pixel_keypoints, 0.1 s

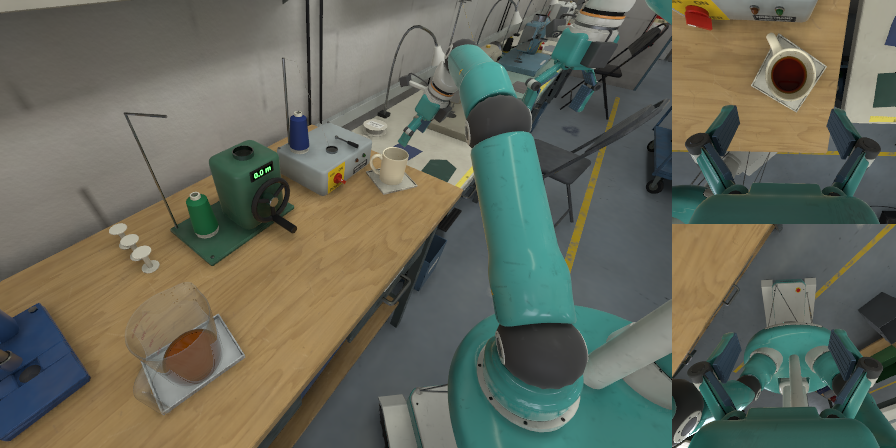R 419 -224 597, -4 72 70, 99 -5 11, 96. L 212 -246 860, -29 53 80, 63 -53 58, 96. Camera 589, 4 -71 -70

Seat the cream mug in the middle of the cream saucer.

R748226501 L599310485585355487565377486
